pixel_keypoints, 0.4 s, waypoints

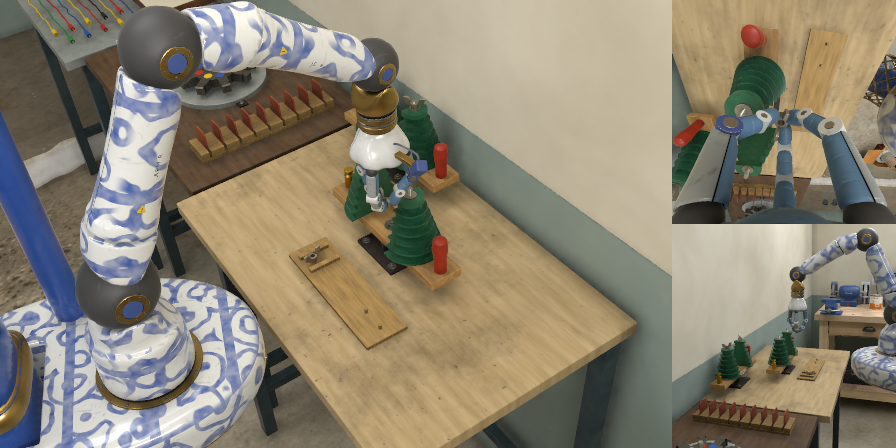R 77 -39 1314, 10 73 67, -98 17 -4, 9, tips 0 -15 146, 9 5 146, -11 7 147. Base. Camera 1040, -10 -74 -67

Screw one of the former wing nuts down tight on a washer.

R566323490575413492564419490t500512494i485493491m515487489 B500500500
